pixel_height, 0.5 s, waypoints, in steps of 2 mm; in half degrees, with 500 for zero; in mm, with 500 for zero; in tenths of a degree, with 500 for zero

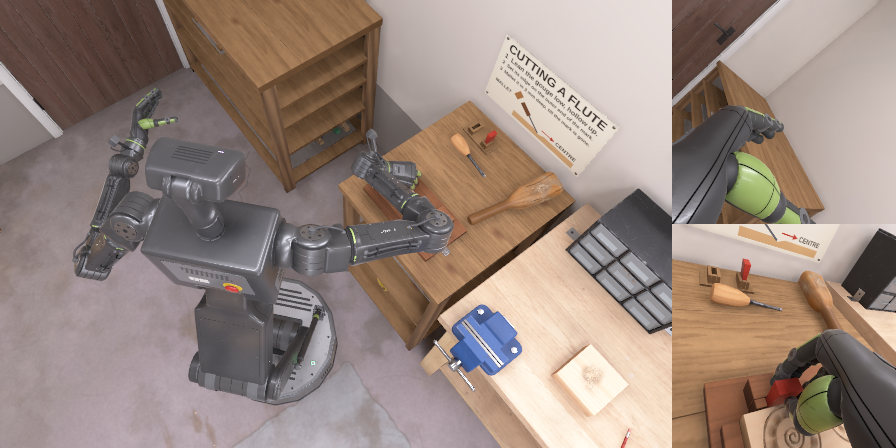R 192 1358 792, 18 95 26, 98 -17 -5, 4, tips -1 43 119, 23 57 125, 8 66 128, -12 50 120, -28 57 109. L -546 1182 944, 84 -5 54, 55 10 -83, 96, tips 15 12 123, 21 -106 124, 4 -106 125, -13 -107 122, -28 -104 102. Base. Camera 2278, -2 91 42, 100 2 0

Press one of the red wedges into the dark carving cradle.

R405175460500500500532t515478505i499515500m497507498r500521501l500517500 L164105548500500500500 B500500500
